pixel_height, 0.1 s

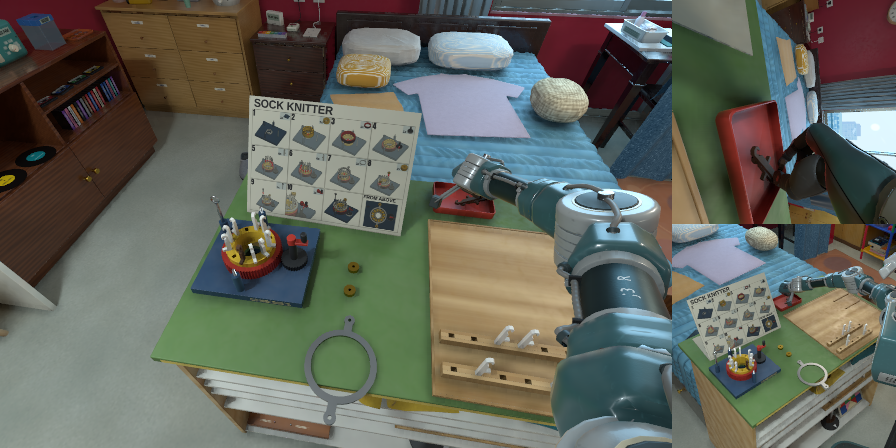R 375 608 681, 60 79 15, -23 0 97, 0, tips 15 36 124, 16 57 125, 7 44 67, -10 41 59, -21 41 53. Base. Head -20 47. Camera 652, 0 73 68, 100 0 0

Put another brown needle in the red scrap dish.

R469194033t501506498i501494498m500500500r500500501l500499500 B500500500
